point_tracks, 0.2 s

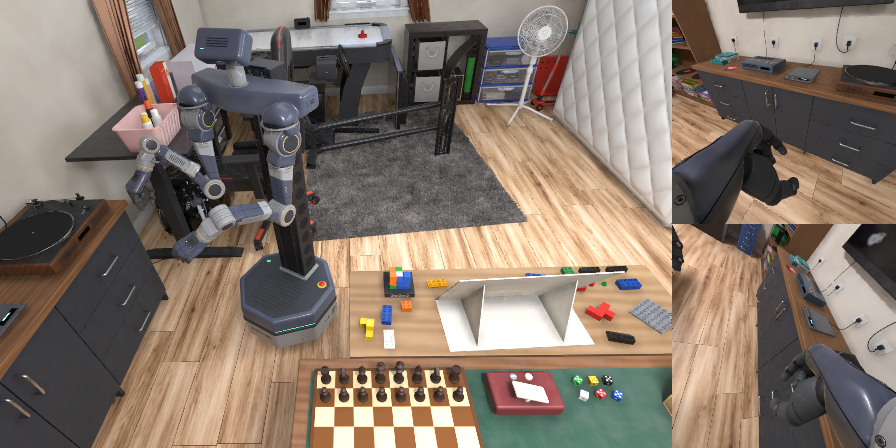R -745 -77 1504, 6 77 64, -53 57 -63, 16, tips 15 25 124, 15 69 125, 7 43 74, -10 40 66, -21 39 60. L -529 100 1339, -36 39 85, 73 -45 51, 23, tips 15 -21 124, 15 -73 125, 6 -44 75, -10 -40 66, -22 -39 60. Base. Camera 1021, -5 -77 -64
0: (134.2, 178.0, 1.427)
1: (150.0, 201.2, 1.516)
2: (142.4, 206.0, 1.493)
3: (0.015, 0.025, 0.124)
4: (0.015, 0.069, 0.125)
5: (0.007, 0.043, 0.074)
6: (-0.010, 0.040, 0.066)
7: (-0.021, 0.039, 0.060)
10: (185.1, 239.4, 1.237)
11: (190.0, 248.4, 1.350)
12: (178.7, 254.4, 1.328)
13: (0.015, -0.021, 0.124)
14: (0.015, -0.073, 0.125)
15: (0.006, -0.044, 0.075)
16: (-0.010, -0.040, 0.066)
17: (-0.022, -0.039, 0.060)
base: (0.000, 0.000, 0.000)

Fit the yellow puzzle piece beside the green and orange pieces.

0: (134.4, 177.9, 1.427)
1: (150.1, 201.1, 1.516)
2: (142.4, 206.0, 1.493)
5: (0.007, 0.043, 0.075)
10: (194.9, 240.3, 1.232)
11: (198.2, 249.4, 1.346)
12: (184.7, 257.6, 1.315)
13: (0.015, -0.013, 0.124)
14: (0.015, -0.080, 0.125)
